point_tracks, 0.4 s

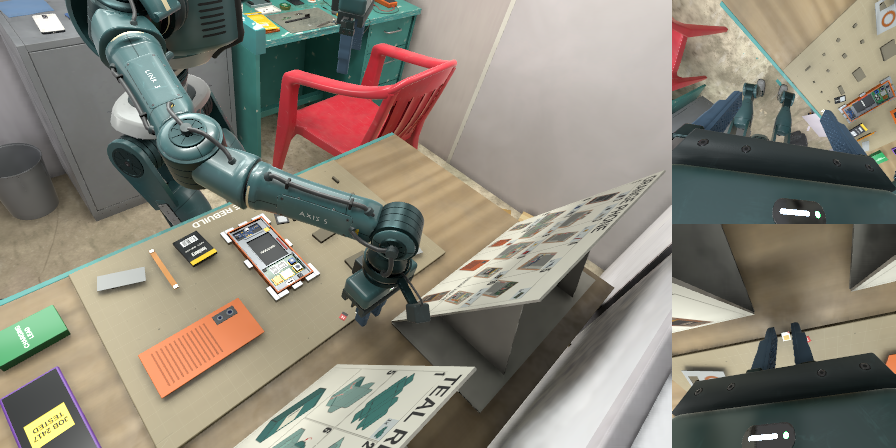R 55 150 676, -13 68 73, -75 41 -51, 21. L 28 -338 798, -12 68 72, -24 68 -69, 110. Base. Camera 614, 12 -68 -72
0: (382.5, 270.1, 0.589)
1: (376.0, 305.8, 0.687)
2: (358.7, 318.6, 0.666)
10: (358.8, -13.5, 0.711)
11: (341.4, 66.8, 0.753)
12: (355.8, 41.2, 0.842)
base: (0.000, 0.000, 0.000)

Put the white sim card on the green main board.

0: (380.9, 274.8, 0.598)
1: (374.7, 309.4, 0.695)
2: (357.6, 322.1, 0.674)
